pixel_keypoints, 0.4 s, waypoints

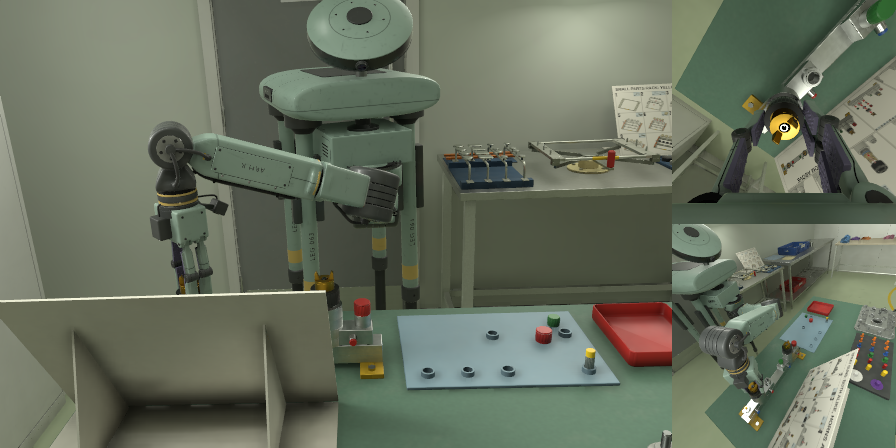R -248 107 1030, 5 94 33, 66 21 -72, 47. Base. Camera 1425, -5 -95 -32

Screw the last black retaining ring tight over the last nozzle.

R345493499337586496372599502 B500500500
